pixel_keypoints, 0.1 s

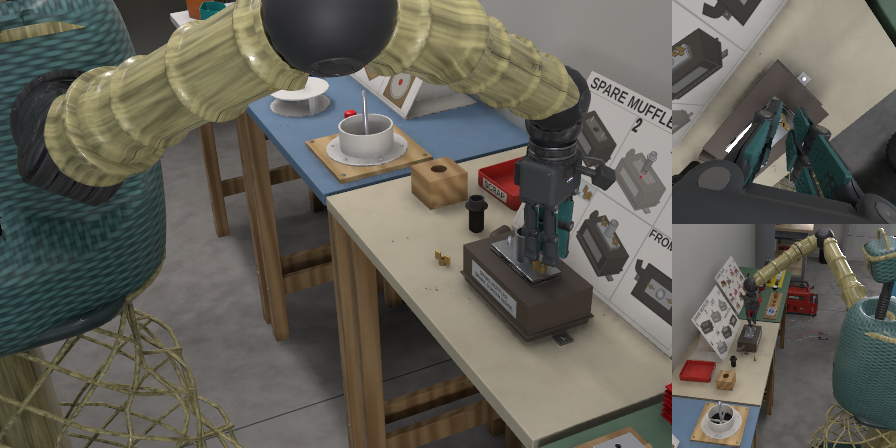R 304 33 1244, 7 86 51, -66 42 -62, 17. Base. Camera 812, -7 -86 -50

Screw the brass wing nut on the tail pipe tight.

R711421502707521505706541499
